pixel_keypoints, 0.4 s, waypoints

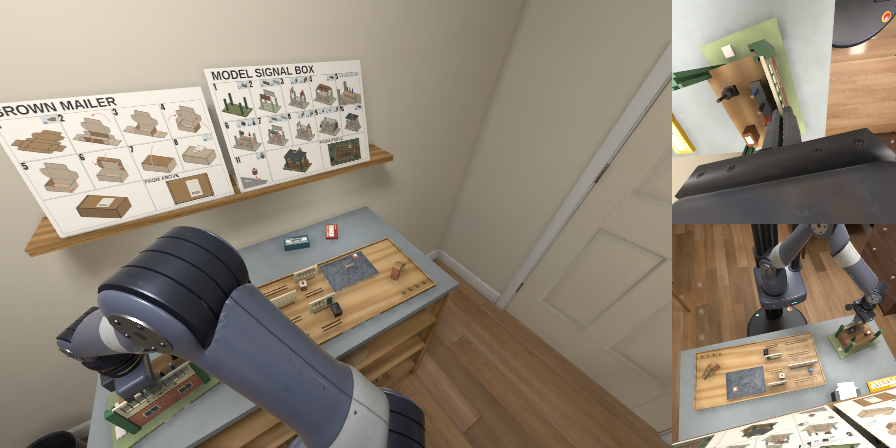R -405 359 558, 0 79 62, 65 47 -60, 3. Base. Camera 755, 0 -79 -62

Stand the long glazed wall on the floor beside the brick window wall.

R291703500317729506320747495 B500500500
